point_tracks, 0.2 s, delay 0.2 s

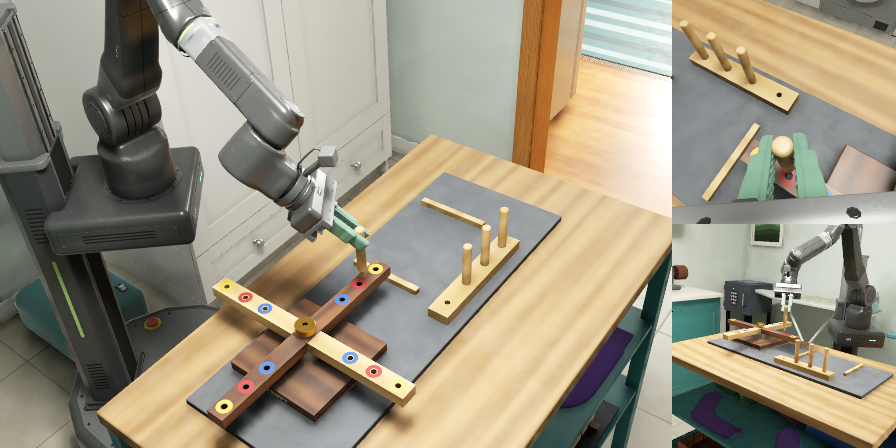R 38 22 1286, 74 55 39, -7 63 -77, 14. Camera 1013, -8 -77 -63
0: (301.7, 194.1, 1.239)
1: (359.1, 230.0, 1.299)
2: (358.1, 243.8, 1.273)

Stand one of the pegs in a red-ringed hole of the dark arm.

0: (297.6, 200.4, 1.247)
1: (354.4, 238.6, 1.302)
2: (353.8, 246.8, 1.286)
